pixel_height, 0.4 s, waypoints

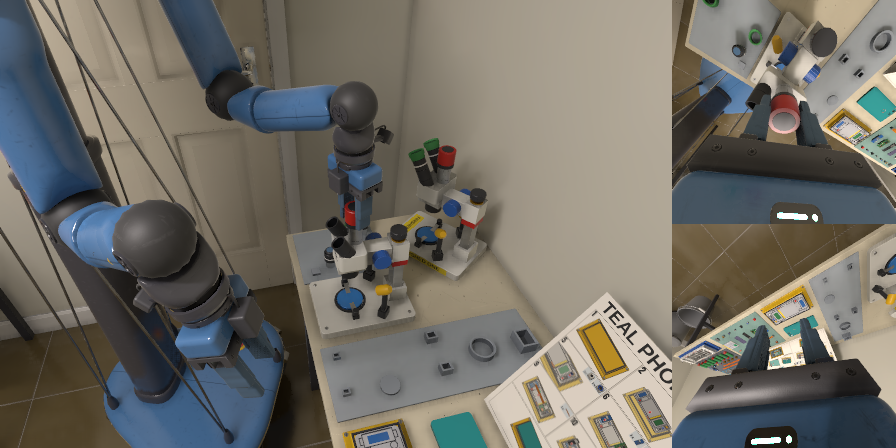R -107 501 311, 32 95 -5, 14 0 99, 44. L 28 541 656, 2 100 1, 61 -1 -79, 37. Base. Camera 801, -1 65 76, 100 1 0

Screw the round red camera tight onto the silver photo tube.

R256368299 L354216258502594501465 B500500500
